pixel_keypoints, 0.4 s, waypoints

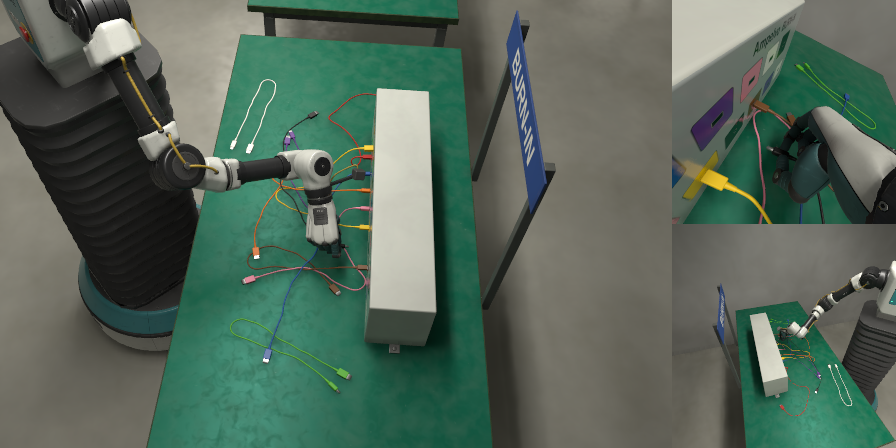R 6 60 1553, 25 57 78, -6 82 -57, 1, tips 17 34 107, 19 54 109, 6 46 61, -10 44 54, -22 43 50. Base. Camera 1344, 3 -57 -82

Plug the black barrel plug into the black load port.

R496495502513533499512539501t500509493i503484488m500500501r500499501l501499501 B500500500
